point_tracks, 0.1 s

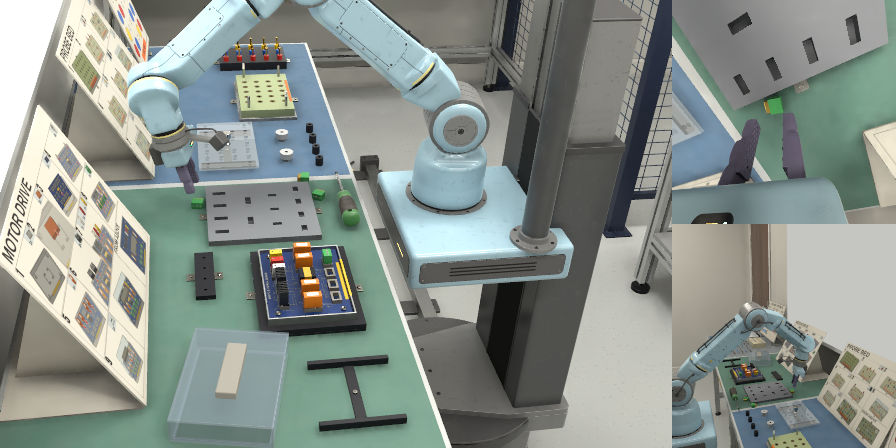R -269 -71 1563, 24 82 52, -5 54 -84, 28. Base. Camera 852, 4 -84 -54
0: (166.5, 126.9, 1.501)
1: (191.3, 177.9, 1.583)
2: (186.2, 191.1, 1.543)
base: (0.000, 0.000, 0.000)

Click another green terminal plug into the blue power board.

0: (167.1, 130.8, 1.507)
1: (192.3, 181.6, 1.588)
2: (187.1, 194.7, 1.548)
